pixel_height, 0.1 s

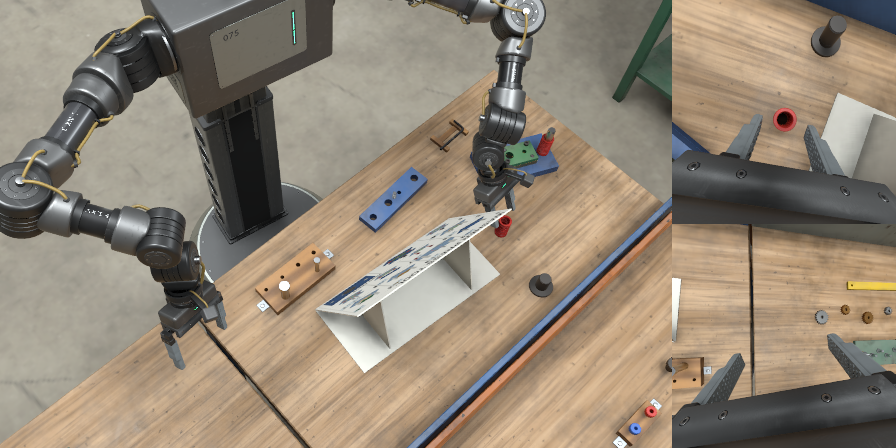R -251 1407 508, 12 91 -40, -58 -26 -77, 110. L 422 1602 911, 31 91 -29, -69 0 -72, 56. Base. Camera 1679, 1 88 48, 100 -1 0

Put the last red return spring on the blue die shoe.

R200341271 L503220056500500500500 B500500500
